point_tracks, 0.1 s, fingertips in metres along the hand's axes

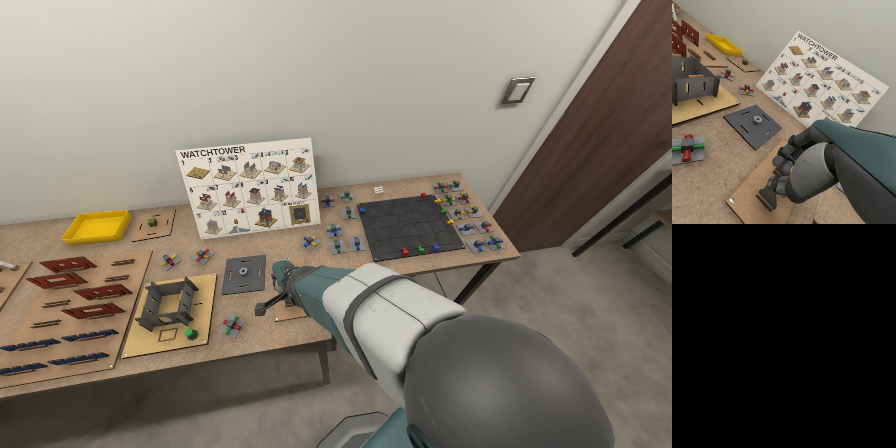R -143 176 688, -19 68 71, -34 -72 60, 13, tips 15 33 124, 24 61 126, 7 61 126. Base. Head 52 50. Camera 732, 0 -64 -77
0: (282.6, 263.9, 0.603)
1: (281.6, 295.8, 0.678)
2: (278.9, 284.7, 0.698)
3 thumb: (0.015, 0.033, 0.124)
4 index: (0.024, 0.061, 0.126)
5 middle: (0.007, 0.061, 0.126)
base: (0.000, 0.000, 0.000)
head: (0.914, 0.874)

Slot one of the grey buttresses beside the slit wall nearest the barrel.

0: (282.6, 263.9, 0.604)
1: (281.6, 295.8, 0.678)
2: (278.9, 284.7, 0.698)
5 middle: (0.007, 0.061, 0.125)
base: (-0.037, 0.001, -0.084)
head: (0.912, 0.874)
